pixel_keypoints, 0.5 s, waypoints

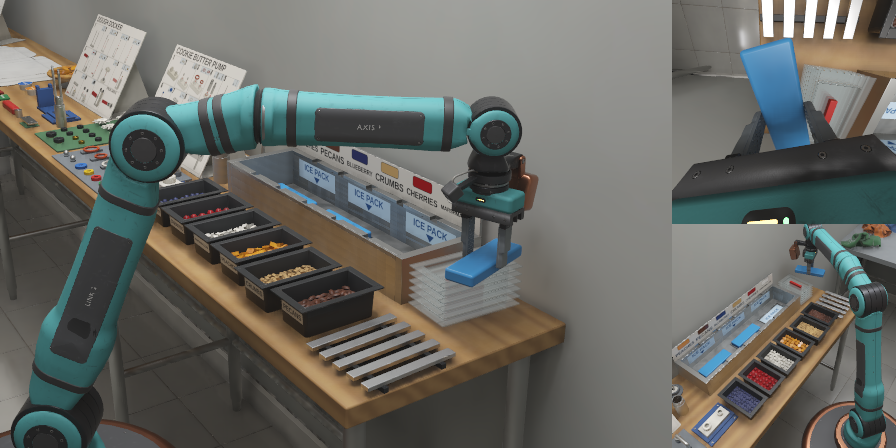R 250 52 1524, 0 93 38, -77 -24 59, 54. Camera 782, -1 -92 -38

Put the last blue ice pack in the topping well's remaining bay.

R602386574617481585581480559
